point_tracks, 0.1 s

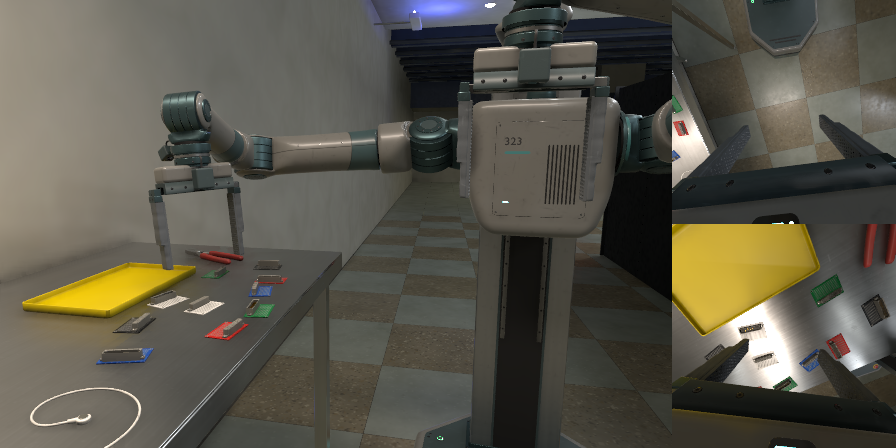R -242 58 859, 9 99 12, 76 -15 64, 128. L 231 -43 574, 1 99 17, 96 4 -29, 128. Camera 274, 0 -99 -17
0: (195.5, 189.3, 0.844)
1: (164.1, 262.3, 0.812)
2: (239.3, 247.0, 0.906)
10: (528.8, 87.5, 0.554)
11: (589.4, 189.6, 0.552)
12: (460.4, 186.9, 0.596)

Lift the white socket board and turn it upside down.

0: (193.1, 192.1, 0.816)
1: (162.6, 268.2, 0.776)
2: (233.0, 251.1, 0.889)
10: (528.9, 87.5, 0.554)
11: (589.4, 189.7, 0.553)
12: (460.5, 186.8, 0.596)
